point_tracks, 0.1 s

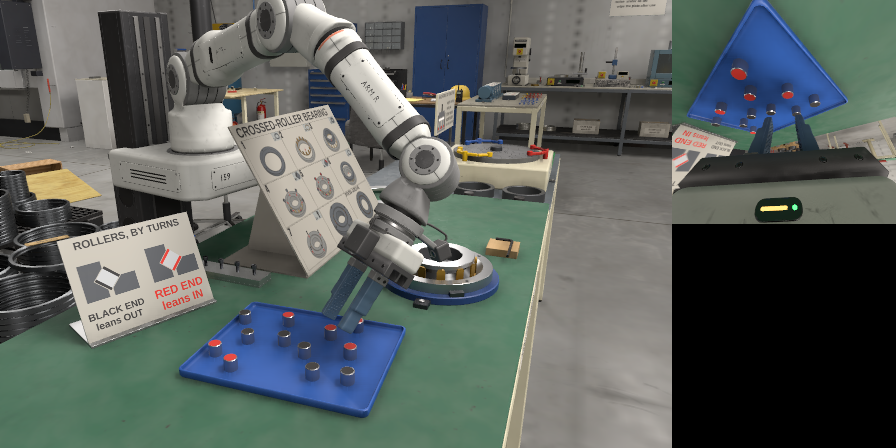R 6 118 676, -53 85 -4, 50 27 -82, 32. Base. Camera 389, -1 -95 -31
0: (387.9, 235.7, 0.681)
1: (329.5, 306.5, 0.697)
2: (349.9, 323.1, 0.655)
base: (0.000, 0.000, 0.000)

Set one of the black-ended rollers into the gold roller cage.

0: (372.9, 246.4, 0.667)
1: (311.1, 320.2, 0.666)
2: (336.5, 336.7, 0.628)
